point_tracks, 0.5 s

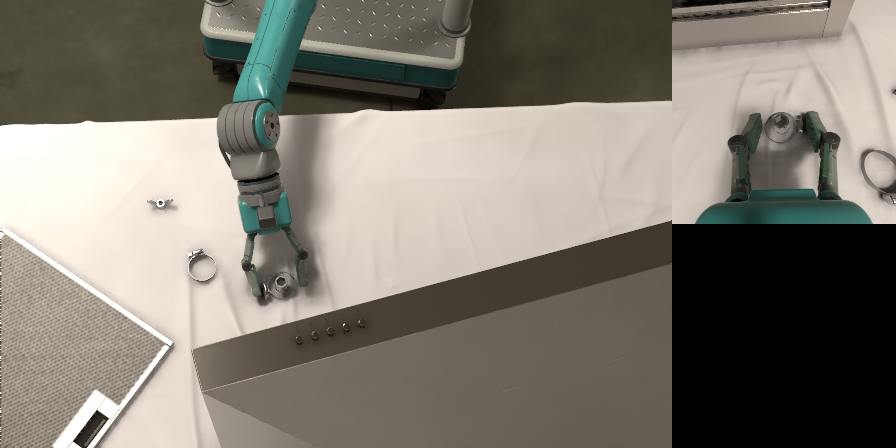R -85 86 1657, 17 96 23, -97 20 -11, 57. Camera 1597, 3 -36 -93
0: (262.4, 202.8, 1.630)
1: (303.3, 275.5, 1.661)
2: (252.1, 286.3, 1.653)

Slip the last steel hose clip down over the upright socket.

0: (261.6, 203.1, 1.629)
1: (306.7, 274.9, 1.661)
2: (247.1, 287.5, 1.651)
